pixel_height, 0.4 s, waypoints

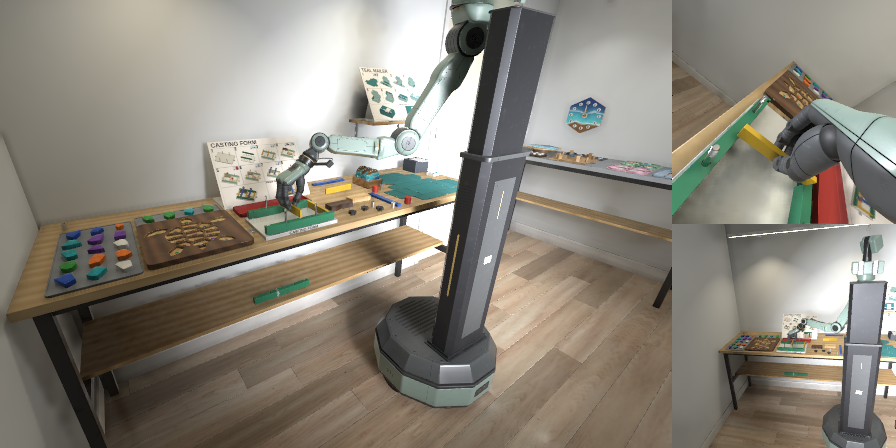R -169 416 1153, -9 100 -1, -80 -8 -60, 5, tips 20 42 149, 31 66 150, 7 66 150, -14 52 67. Base. Camera 488, 1 39 92, 100 -1 0

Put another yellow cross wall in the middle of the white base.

R289205069500500500495t500516495i498492497m499490495r500500500 B500500500
